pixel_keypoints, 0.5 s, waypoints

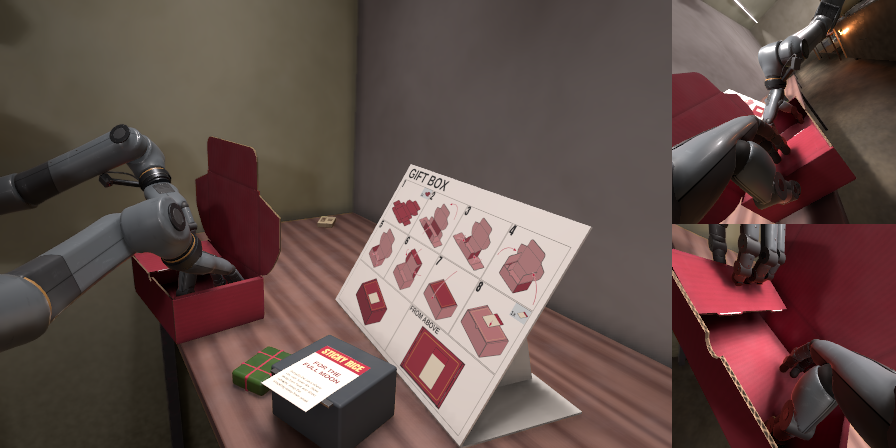R -230 155 881, -1 95 30, 51 -25 82, 71, tips 17 2 123, 27 88 125, 6 92 124, -17 91 121. L -340 46 1000, 14 99 10, -63 1 77, 37, tips 17 -20 124, 26 -76 125, 6 -72 123, -15 -74 121. Base. Camera 429, 2 -96 -29

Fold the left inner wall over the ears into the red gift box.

R368539503354647504389619499t500501500i500502500m500499501r500500500 L335483483333557513343574511t500500500i500503500m500498502r500500500 B500500500
